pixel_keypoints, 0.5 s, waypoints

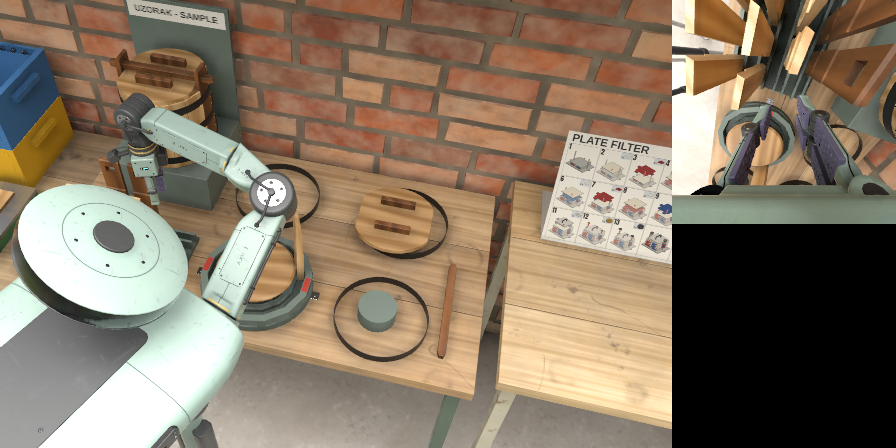R -443 -78 1606, -3 66 75, -11 -75 65, 33. Base. Camera 1423, 3 -66 -75

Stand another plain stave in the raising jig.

R282395505288459505297437505 B500500500
